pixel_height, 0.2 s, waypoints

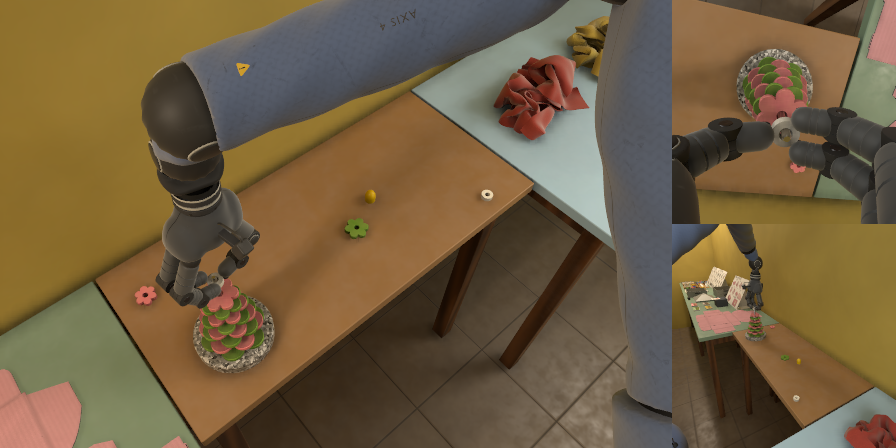R -178 698 392, -5 100 -9, -68 -9 -73, 12, tips 0 -19 158, 15 15 160, -15 15 160. Base. Camera 893, 0 82 58, 100 0 0

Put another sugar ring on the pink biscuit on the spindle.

R217285180501500499488t500506497i500492495m500495497 B500500500
